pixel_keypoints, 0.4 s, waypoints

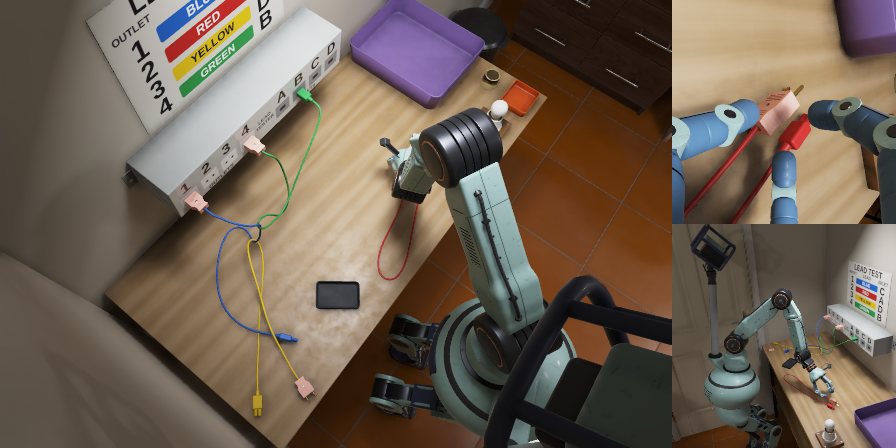R 205 -199 1332, 14 -44 88, 93 -24 -27, 37, tips 0 -27 147, 22 13 146, -23 13 146. Base. Camera 1978, 4 -39 -92

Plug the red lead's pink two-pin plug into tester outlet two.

R586394506574383507594374509t500500500i500500500m499501500 B500500500
